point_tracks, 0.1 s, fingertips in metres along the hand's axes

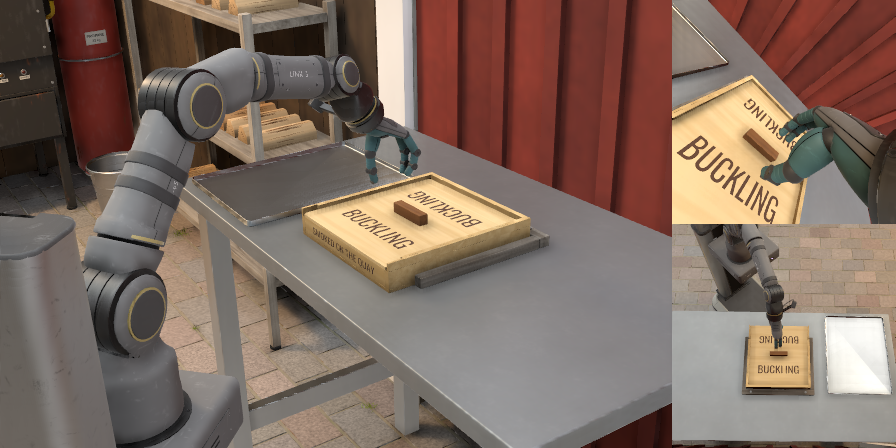R 90 -87 1480, 5 90 44, 86 -27 44, 49, tips 12 9 104, 17 70 106, 3 70 105. Base. Camera 1525, -5 -91 -41
0: (386.9, 103.2, 1.427)
1: (371.4, 176.4, 1.464)
2: (405.3, 166.6, 1.495)
3 thumb: (0.012, 0.009, 0.104)
4 index: (0.017, 0.070, 0.106)
5 middle: (0.003, 0.070, 0.105)
base: (0.000, 0.000, 0.000)

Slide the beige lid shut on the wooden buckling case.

0: (358.3, 99.4, 1.395)
1: (342.8, 174.3, 1.432)
2: (378.3, 164.5, 1.463)
3 thumb: (0.012, 0.008, 0.104)
